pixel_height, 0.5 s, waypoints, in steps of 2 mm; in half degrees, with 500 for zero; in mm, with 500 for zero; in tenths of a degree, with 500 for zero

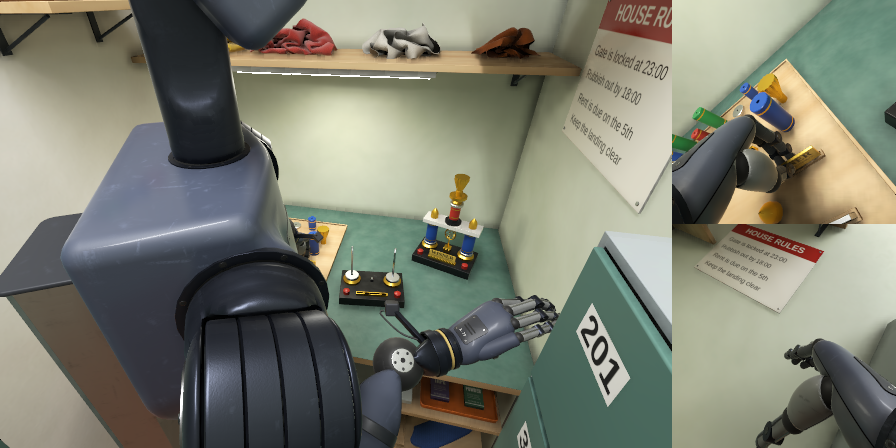R 294 464 379, 81 54 22, 52 -84 14, 96, tips 15 -12 123, 21 106 124, 4 106 125, -13 107 122, -28 104 102. L -122 758 923, 0 100 0, -23 0 -97, 0, tips 15 -41 124, 24 -54 126, 5 -55 125, -10 -40 62, -21 -39 56. Base. Camera 1602, -1 55 83, 100 1 0

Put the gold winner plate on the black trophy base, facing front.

R516329569t500500500i500500500m500500500r500500500l500500500 L301250441t503475488i497513495m500511494r500500496l500499496 B500500500
